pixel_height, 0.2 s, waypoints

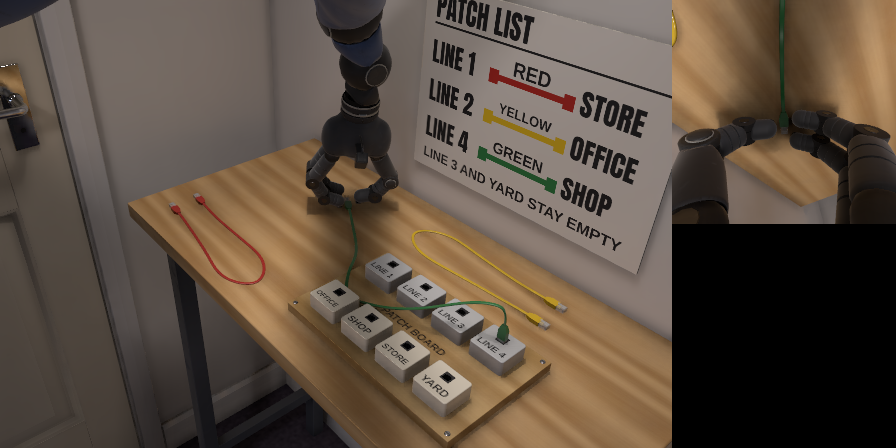R 26 590 966, -7 98 16, -100 -7 -2, 16, tips 0 -20 159, 15 18 160, -15 18 160. Base. Camera 605, 0 55 83, 100 -1 0

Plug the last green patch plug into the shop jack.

R348199012500500500501t500500500i500500500m500500500
